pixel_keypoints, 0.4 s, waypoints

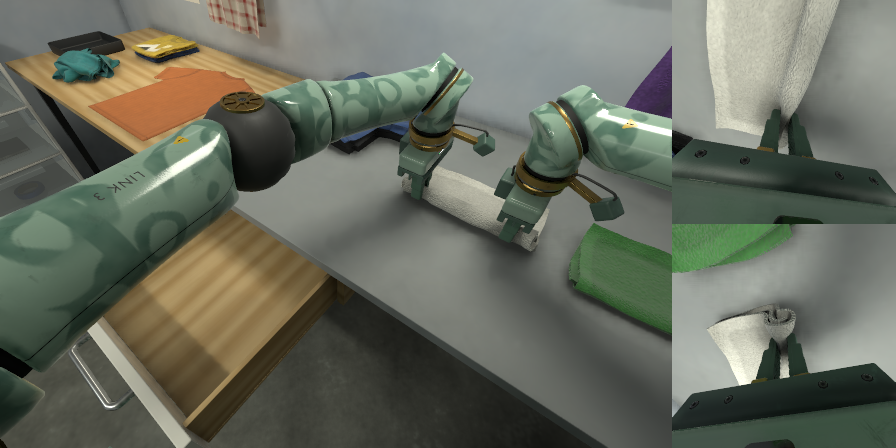R 295 11 537, 10 59 80, -61 67 -42, 11. L 163 -68 615, 9 59 81, -61 67 -42, 13. Base. Head 22 46. Camera 1244, 0 -69 -72

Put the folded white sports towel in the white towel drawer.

R717391168688466251680488260 L569321223567418293575399284 B500500500
